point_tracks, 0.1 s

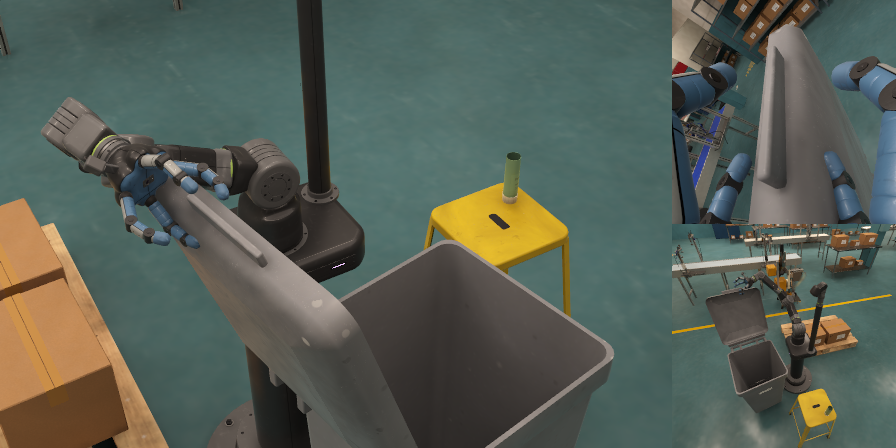R -204 -15 1346, 77 51 -38, -6 65 76, 98, tips 0 -57 147, 57 0 147, 1 57 147, -57 3 146. Camera 2183, -4 -78 -62
0: (132.2, 170.6, 1.392)
1: (188.0, 184.1, 1.302)
2: (193.0, 238.9, 1.391)
3: (0.000, -0.057, 0.147)
4: (0.057, 0.000, 0.147)
5: (0.001, 0.057, 0.147)
6: (-0.057, 0.003, 0.146)

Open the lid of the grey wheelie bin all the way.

0: (118.6, 183.9, 1.388)
1: (171.5, 198.2, 1.295)
2: (181.7, 250.4, 1.386)
5: (0.000, 0.057, 0.147)
6: (-0.058, 0.001, 0.146)
